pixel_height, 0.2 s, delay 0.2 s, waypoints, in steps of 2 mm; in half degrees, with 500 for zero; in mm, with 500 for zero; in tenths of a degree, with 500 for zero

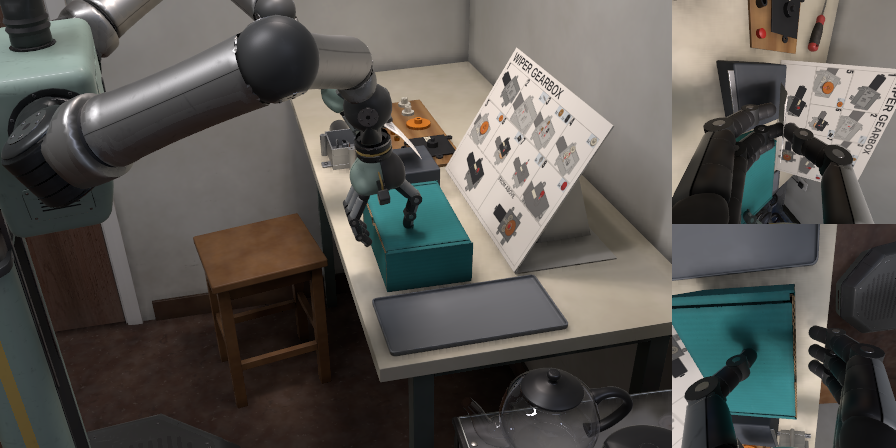R 44 683 1130, 9 99 9, -98 11 -15, 60, tips 0 -41 145, 23 37 147, 0 36 147, -23 37 147. L 58 606 1413, 70 70 12, 69 -71 11, 0, tips 0 7 143, 23 -18 146, 0 -6 145, -23 -18 147. Base. Camera 1579, -3 51 86, 100 6 0

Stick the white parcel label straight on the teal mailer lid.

R406200469500500500482t500510500i500491500m500491500r500491500 L387131490500500500500t500493496i500500500m500510495r500500500 B500500500
